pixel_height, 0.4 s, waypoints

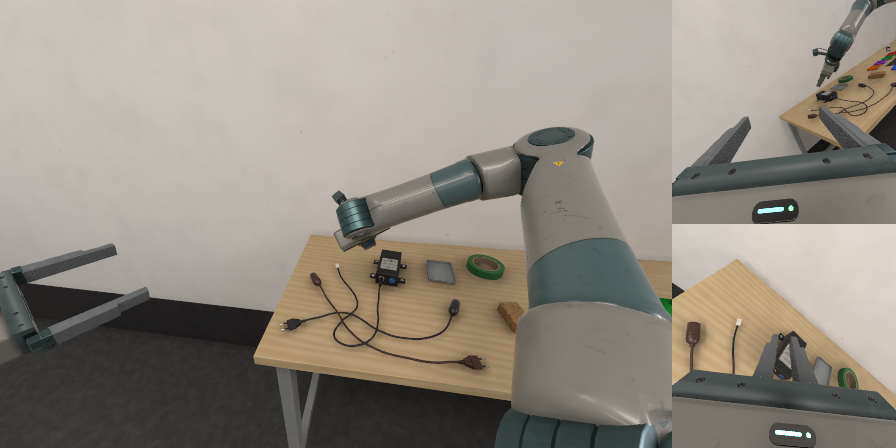R 91 397 668, 19 64 75, 89 -44 15, 22. L -385 296 383, 60 7 80, 76 26 -60, 128. Camera 552, 0 46 89, 100 0 0

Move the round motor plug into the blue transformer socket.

R365267081479553474500 L122271256500500500500
